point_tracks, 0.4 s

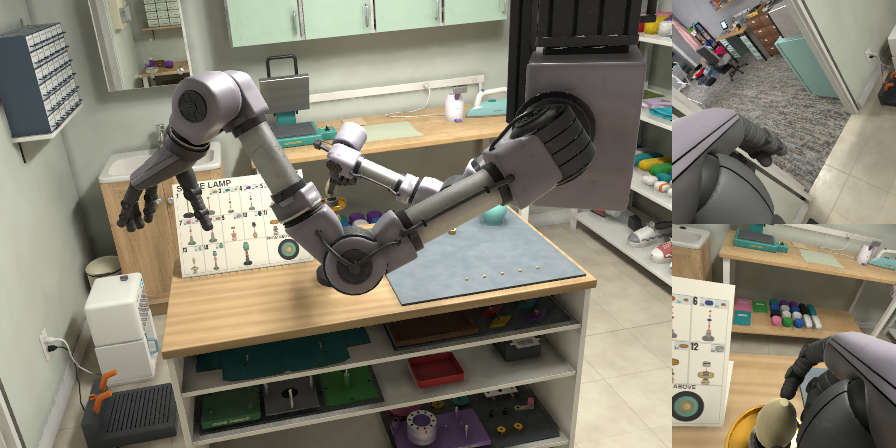R -9 -95 1738, -30 85 44, 25 -37 89, 24, tips 16 20 108, 23 73 110, 5 44 74, -11 40 66, -27 37 59. L -256 -5 961, 8 91 41, 94 7 -34, 96, tips 15 12 123, 26 -105 124, 5 -106 125, -16 -106 122, -40 -102 103. Base. Camera 901, -8 -91 -41
0: (344.5, 152.1, 1.686)
1: (329.7, 192.2, 1.719)
2: (333.6, 187.3, 1.758)
3: (0.016, 0.020, 0.108)
4: (0.023, 0.073, 0.110)
5: (0.005, 0.044, 0.074)
6: (-0.011, 0.040, 0.066)
7: (-0.027, 0.037, 0.059)
10: (158.4, 147.3, 0.912)
11: (204.9, 222.6, 0.941)
12: (142.8, 217.6, 0.980)
13: (0.015, 0.012, 0.123)
14: (0.026, -0.105, 0.124)
15: (0.005, -0.106, 0.125)
16: (-0.016, -0.106, 0.122)
17: (-0.040, -0.102, 0.103)
base: (0.000, 0.000, 0.000)

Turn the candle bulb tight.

0: (339.4, 148.2, 1.723)
1: (335.2, 191.0, 1.724)
2: (326.3, 187.8, 1.758)
3: (0.016, 0.019, 0.108)
6: (-0.012, 0.040, 0.065)
7: (-0.027, 0.038, 0.059)
10: (158.6, 147.4, 0.912)
11: (205.0, 222.8, 0.941)
12: (142.8, 217.6, 0.980)
